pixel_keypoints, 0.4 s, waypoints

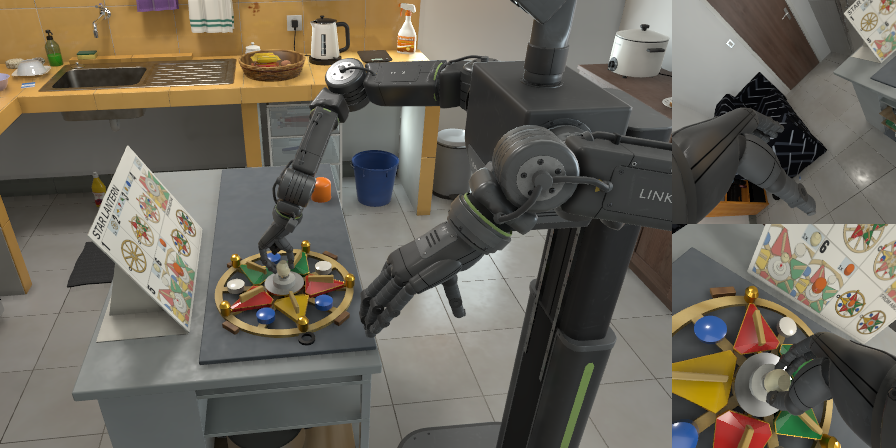R -122 96 1279, 30 84 44, -93 17 31, 24, tips 13 20 104, 20 57 105, 5 57 106, -9 36 47, -18 35 43. L 85 97 614, 1 85 52, 99 -6 8, 81, tips 13 10 103, 18 -89 104, 3 -90 105, -11 -90 102, -24 -88 86. Base. Camera 830, 0 -85 -52

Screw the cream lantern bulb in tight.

R441485520448564496446558507t503524492i498488496m500487495r500500500l500500500 L585490500t500500500 B500500500
